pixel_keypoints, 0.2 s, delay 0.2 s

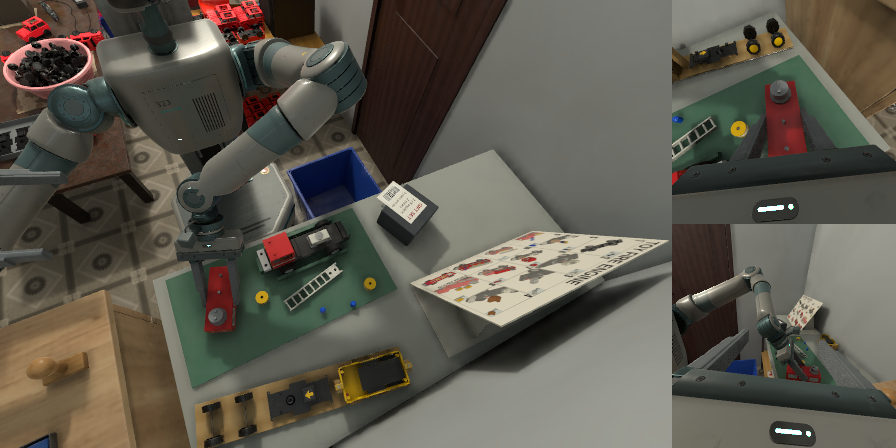R -467 -16 484, 96 -7 26, 17 90 -40, 128. L -267 175 695, 1 92 39, -99 5 -11, 57. Base. Camera 1556, 8 -44 -90

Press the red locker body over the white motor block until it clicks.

R129491500222427500203548500 L373520423376598427407584438 B500500500
